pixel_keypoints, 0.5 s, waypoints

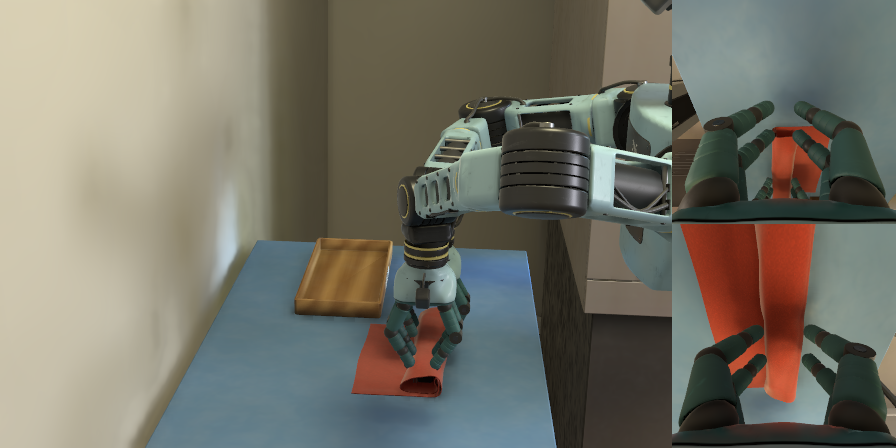R 149 158 1747, -1 95 31, 99 4 -12, 41, tips 19 -28 131, 19 28 131, -19 29 131, -19 -28 131. L 120 177 1539, 0 95 31, -99 -4 12, 20, tips 18 18 131, 19 -18 131, -19 -18 131, -19 18 131. Base. Camera 754, 0 -95 -31

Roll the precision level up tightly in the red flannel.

R594572506567675507616680505t500491500i500509500m500509500r500491500 L588569500573689500599692500t500500500i500500500m500500500r500500500 B500500500
